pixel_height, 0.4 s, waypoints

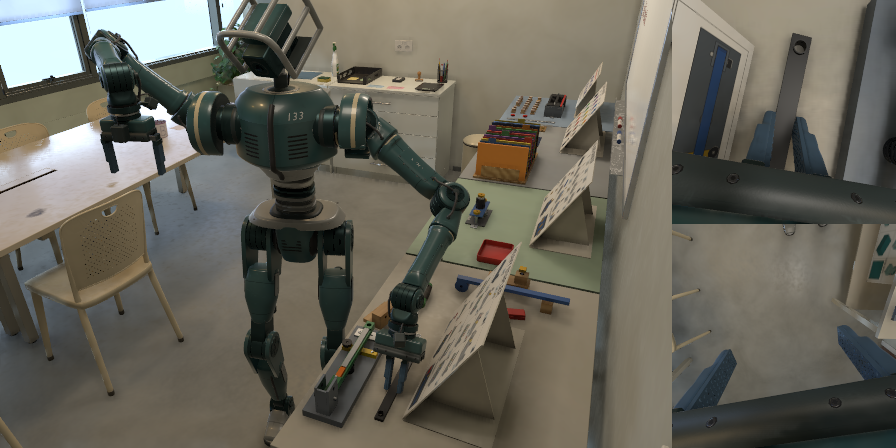R -479 442 1160, 0 100 0, 98 0 -19, 110. L 104 908 921, -17 91 -38, -90 1 43, 20. Base. Camera 925, -2 46 89, 100 3 0

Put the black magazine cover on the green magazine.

L391361083502523488492 B500500500
